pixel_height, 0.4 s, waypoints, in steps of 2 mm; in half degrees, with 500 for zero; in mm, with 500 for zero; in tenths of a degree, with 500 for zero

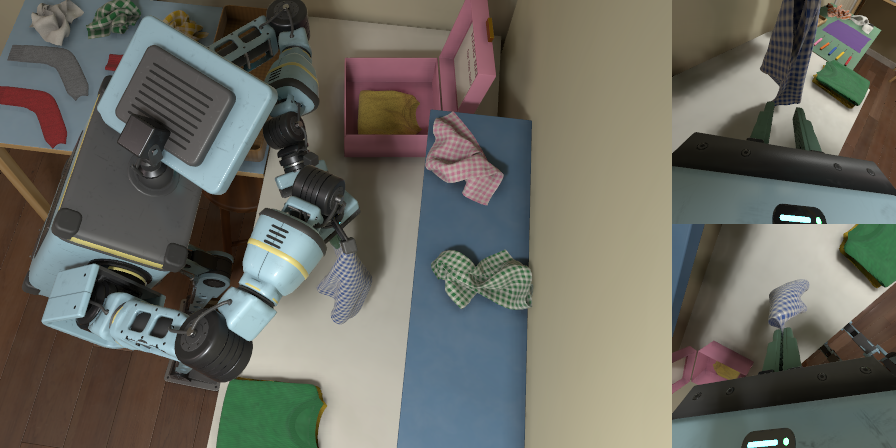R -8 1256 579, 14 99 1, -73 11 -68, 2. L -49 1393 692, 35 54 -77, -92 2 -40, 28. Base. Camera 2399, -1 90 44, 100 1 0

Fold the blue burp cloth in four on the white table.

R336239571500500500499 L323227507498498499500 B500500500
